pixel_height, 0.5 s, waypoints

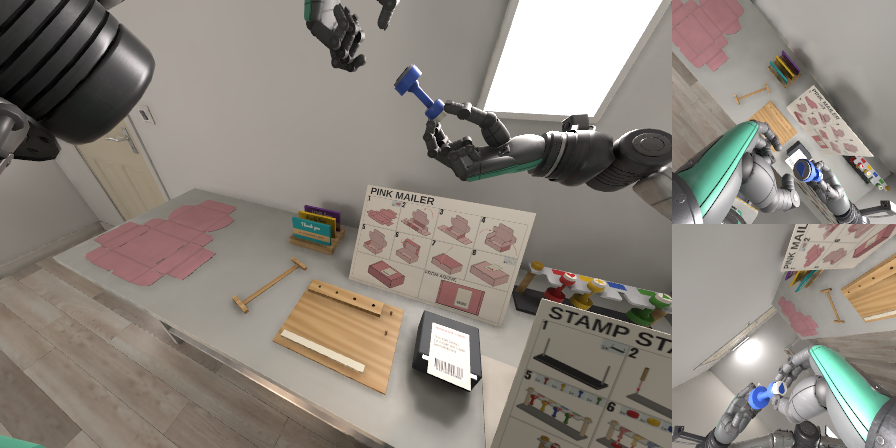R 160 74 376, -78 -58 24, -46 79 41, 14, tips 15 31 124, 24 60 125, 6 60 125, -10 43 56, -22 42 51. L 58 -12 407, 74 63 -24, 51 -76 -40, 23, tips 16 -21 106, 17 -73 108, 7 -44 74, -10 -40 66, -21 -39 60. Base. Head 9 31. Camera 570, -1 58 81, 100 1 0

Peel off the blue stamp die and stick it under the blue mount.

R460142463505494474486t500517495i499495499m500485492r500500500l501499501 L336084538515519513505t499504501i499496500m500500500r500500500l500500500 B500500500 E500500
